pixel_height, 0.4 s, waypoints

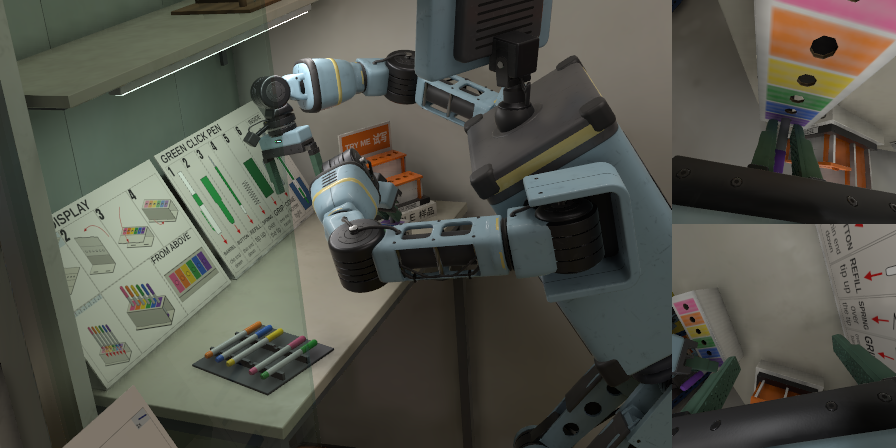R -146 679 1938, 20 97 -13, -81 24 53, 110. L 41 741 1869, 40 71 58, -83 2 55, 17. Base. Camera 824, -4 37 93, 99 10 0

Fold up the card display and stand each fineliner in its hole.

R299184144 L384214090499500501500 B500500500
